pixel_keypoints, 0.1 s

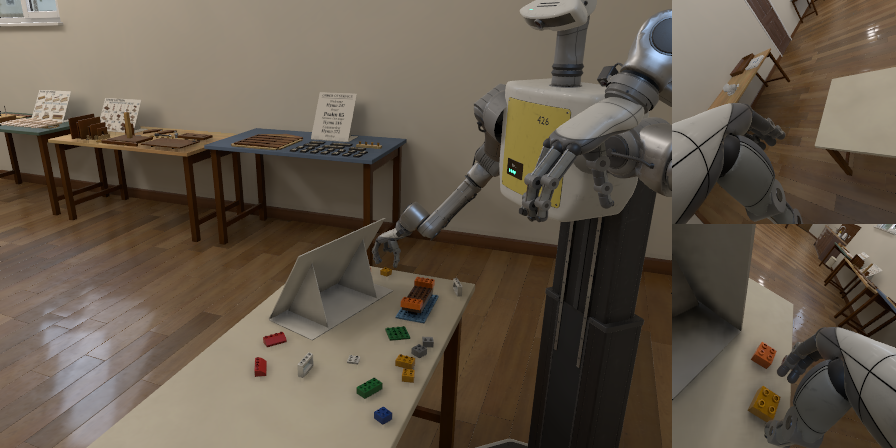R 189 143 2118, 2 94 34, -77 -21 61, 56, tips 13 15 134, 25 86 136, 7 87 135, -11 44 71. L 322 -29 787, 2 94 35, 95 -12 29, 104, tips 9 10 133, 25 -112 135, 6 -113 135, -11 -113 131. Base. Camera 917, -2 -94 -34

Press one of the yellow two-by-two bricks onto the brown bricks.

R550511500556558502542553498t500500500i500500500m500500500r500500500 L740338500764460500691475500 B500500500
